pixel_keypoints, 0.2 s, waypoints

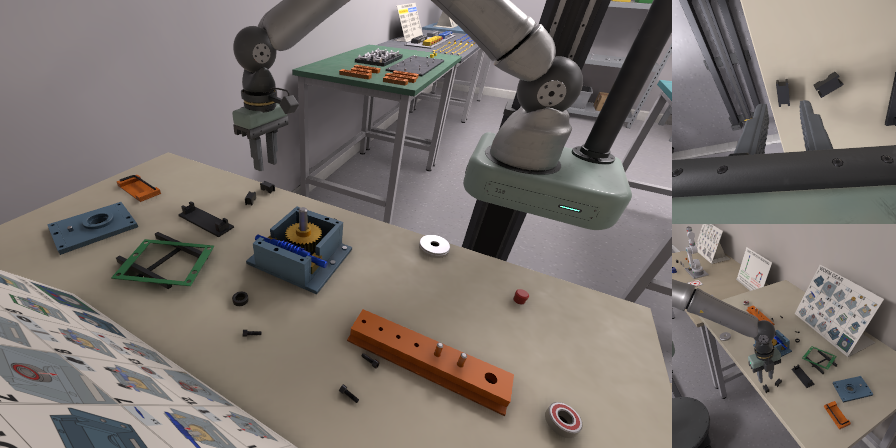R -156 -138 772, -3 81 58, -58 46 -67, 31. Base. Camera 421, 4 -81 -59

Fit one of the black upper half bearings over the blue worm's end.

R425334513437408512422421512 B500500500
